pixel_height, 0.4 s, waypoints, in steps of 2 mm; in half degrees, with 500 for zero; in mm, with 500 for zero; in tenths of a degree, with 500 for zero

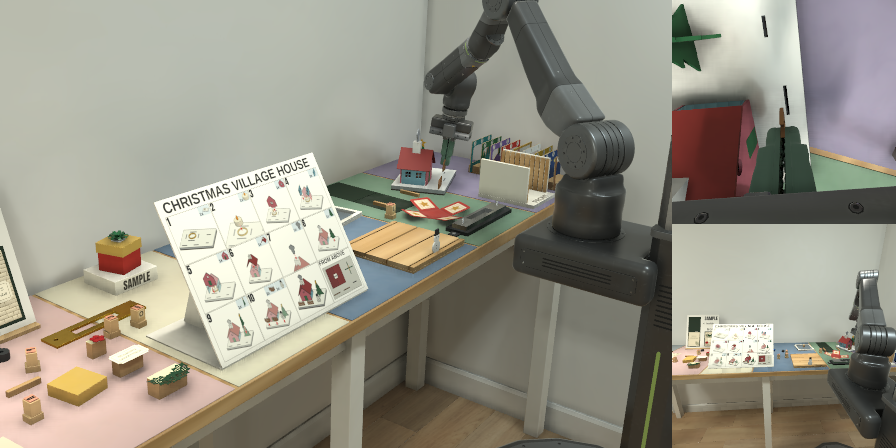R 320 652 2318, -11 99 3, 94 11 -31, 2. Base. Camera 1580, 1 34 94, 100 -2 0

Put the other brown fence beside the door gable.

R444166452501496501498 B500500500
